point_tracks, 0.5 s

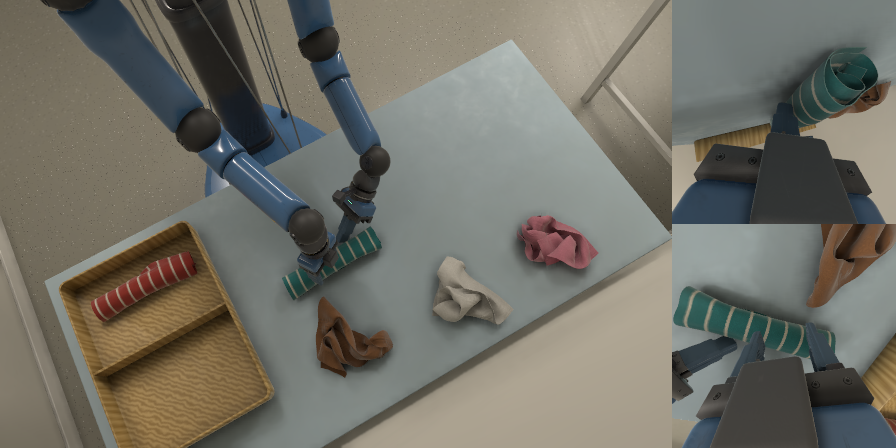R -28 108 1265, 15 46 88, -50 80 -33, 61. L 17 34 1343, -35 83 44, 56 56 -62, 0. Base. Camera 1318, -4 -31 -95
0: (314.8, 246.4, 1.160)
1: (331.9, 253.5, 1.278)
2: (315.2, 280.6, 1.251)
10: (358.3, 196.8, 1.291)
11: (343.6, 238.1, 1.337)
12: (339.3, 233.8, 1.349)
base: (0.000, 0.000, 0.000)

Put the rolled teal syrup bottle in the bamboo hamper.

0: (314.7, 243.4, 1.161)
1: (326.0, 246.4, 1.286)
2: (319.9, 279.7, 1.250)
10: (358.3, 196.8, 1.291)
11: (343.7, 238.2, 1.337)
12: (339.3, 233.8, 1.349)
